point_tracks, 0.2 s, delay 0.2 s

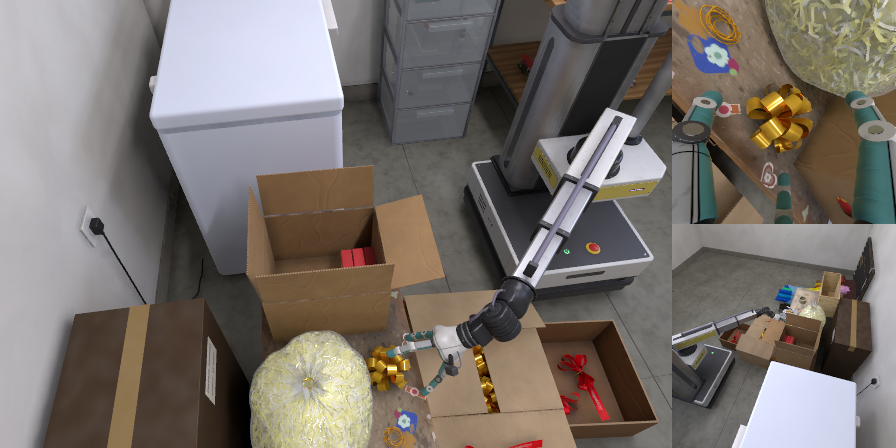R 183 339 1130, -77 48 41, -45 -87 19, 142, tips 0 -82 147, 71 41 147, -71 41 147. Camera 1184, -3 -61 -79
0: (450.7, 341.0, 1.080)
1: (424.3, 389.8, 1.114)
2: (393.1, 329.3, 1.145)
3: (0.000, -0.082, 0.147)
4: (0.071, 0.041, 0.147)
5: (-0.071, 0.041, 0.147)

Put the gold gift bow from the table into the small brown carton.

0: (433.9, 342.2, 1.091)
1: (413.0, 389.8, 1.133)
2: (380.3, 333.5, 1.168)
3: (0.000, -0.077, 0.147)
4: (0.067, 0.039, 0.147)
5: (-0.067, 0.039, 0.147)
